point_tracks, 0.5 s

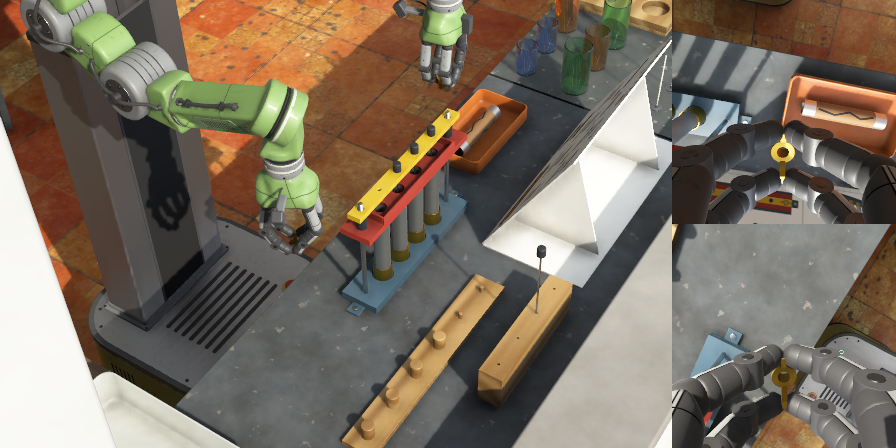R -66 23 1733, 6 70 71, -99 -2 11, 0, tips 18 -8 146, 18 8 146, -18 7 146, -18 -8 146. L 188 -261 1967, 6 71 71, 44 -65 62, 0, tips 18 7 146, 18 -8 146, -18 -8 146, -18 7 146. Base. Camera 2147, -6 -70 -71
0: (285.5, 180.9, 1.648)
1: (299.0, 237.8, 1.731)
2: (286.2, 237.4, 1.734)
3: (0.018, -0.008, 0.146)
4: (0.018, 0.008, 0.146)
5: (-0.018, 0.007, 0.146)
6: (-0.018, -0.008, 0.146)
10: (443.1, 17.3, 1.882)
11: (444.4, 71.1, 1.973)
12: (440.1, 77.6, 1.961)
13: (0.018, 0.007, 0.146)
14: (0.018, -0.008, 0.146)
15: (-0.018, -0.008, 0.146)
16: (-0.018, 0.007, 0.146)
base: (0.000, 0.000, 0.000)

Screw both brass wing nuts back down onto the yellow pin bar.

0: (309.0, 143.4, 1.607)
1: (321.3, 201.3, 1.694)
2: (308.3, 204.5, 1.691)
3: (0.018, 0.001, 0.142)
4: (0.018, -0.004, 0.141)
5: (-0.018, -0.005, 0.141)
6: (-0.018, 0.006, 0.141)
10: (450.5, 5.1, 1.823)
11: (446.2, 61.2, 1.915)
12: (452.5, 67.3, 1.902)
13: (0.018, -0.002, 0.142)
14: (0.018, 0.004, 0.140)
15: (-0.018, 0.005, 0.140)
16: (-0.018, -0.007, 0.140)
